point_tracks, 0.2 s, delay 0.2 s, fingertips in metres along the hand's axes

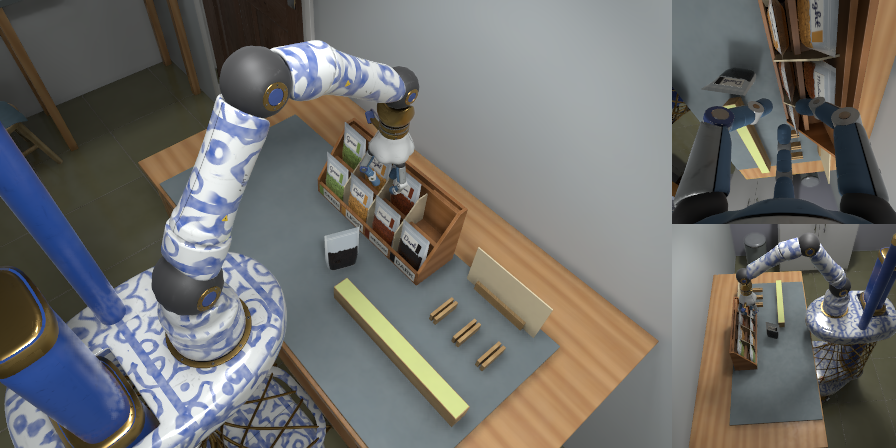R 113 -95 1131, 0 61 80, 100 4 -3, 31, tips 0 -24 146, 20 12 146, -20 12 146. Base. Camera 1078, 0 -61 -79
0: (391.3, 139.8, 1.035)
1: (375.0, 179.4, 1.132)
2: (398.2, 180.3, 1.130)
3 thumb: (0.000, -0.024, 0.146)
4 index: (0.020, 0.012, 0.146)
5 middle: (-0.020, 0.012, 0.146)
base: (0.000, 0.000, 0.000)

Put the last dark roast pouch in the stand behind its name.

0: (371.1, 160.6, 1.041)
1: (358.2, 194.2, 1.145)
2: (378.3, 203.4, 1.129)
3 thumb: (0.000, -0.023, 0.146)
